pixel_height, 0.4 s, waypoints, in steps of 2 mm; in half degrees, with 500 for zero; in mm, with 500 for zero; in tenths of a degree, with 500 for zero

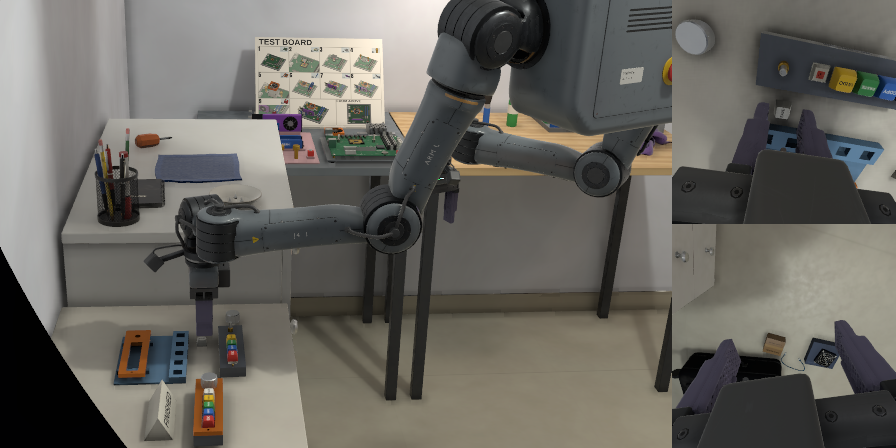R 243 768 1941, 0 100 0, 85 0 52, 94. L -206 800 1476, 0 100 -1, 14 -1 -99, 30. Base. Camera 1641, 1 37 93, 100 -4 0

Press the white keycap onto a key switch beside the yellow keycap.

R430219437 L204324419500499500500 B500500500
